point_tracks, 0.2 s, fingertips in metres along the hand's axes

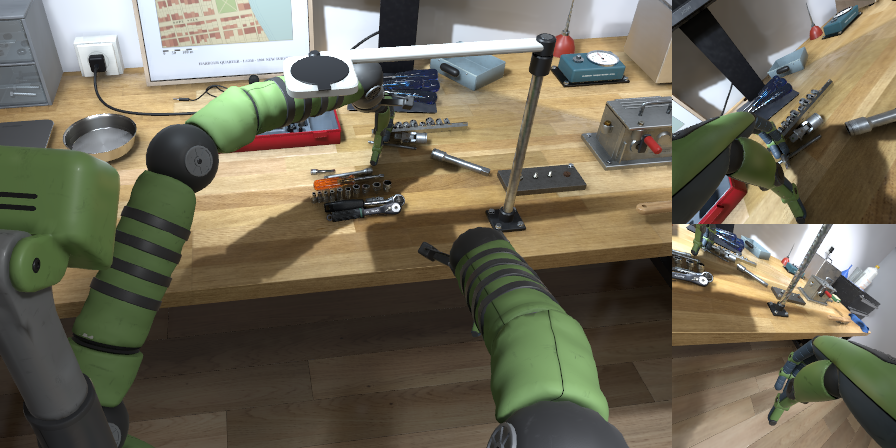R 231 149 1048, 0 75 66, 60 -53 60, 26, tips 15 21 147, 23 61 144, 6 61 143. L 89 -161 1407, 0 74 68, -27 65 -71, 70, tips 15 1 145, 23 -84 144, 6 -84 143. Camera 1628, 0 -75 -66
0: (495.2, 263.6, 0.969)
1: (475.9, 327.4, 1.034)
2: (489.6, 309.5, 1.062)
3 thumb: (0.015, 0.021, 0.147)
4 index: (0.023, 0.061, 0.144)
5 middle: (0.006, 0.061, 0.143)
10: (379.6, 97.0, 1.325)
11: (372.5, 158.9, 1.375)
12: (382.0, 134.2, 1.439)
13 thumb: (0.015, 0.001, 0.145)
14 index: (0.023, -0.084, 0.144)
15 middle: (0.006, -0.084, 0.143)

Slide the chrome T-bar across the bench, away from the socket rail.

0: (495.2, 263.7, 0.969)
1: (475.9, 327.5, 1.034)
2: (489.7, 309.4, 1.062)
3 thumb: (0.015, 0.020, 0.147)
5 middle: (0.006, 0.062, 0.144)
10: (380.4, 97.8, 1.323)
11: (374.6, 159.0, 1.373)
12: (380.5, 136.9, 1.433)
13 thumb: (0.015, -0.004, 0.146)
14 index: (0.023, -0.079, 0.144)
15 middle: (0.006, -0.079, 0.143)
